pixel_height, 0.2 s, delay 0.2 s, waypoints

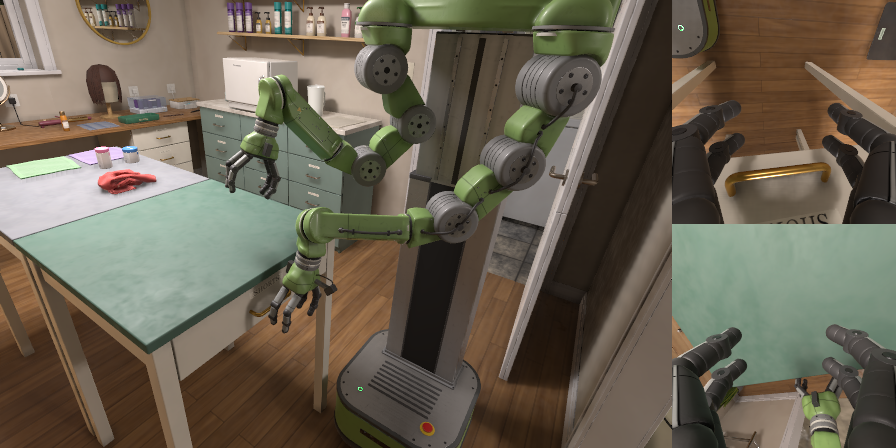R -214 361 906, -29 94 -17, 81 34 48, 80, tips 18 -48 146, 18 48 147, -18 48 146, -18 -48 147. L -79 617 714, -21 98 -6, -54 -17 -82, 83, tips 18 49 147, 18 -49 147, -18 -49 147, -18 49 146. Base. Camera 653, 2 45 89, 100 -5 0

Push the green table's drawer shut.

R247188292500499500501t500499500i500501500m500500500r500500500 L300316045499499500499t500500500i500501500m500500500r500499501 B500500500
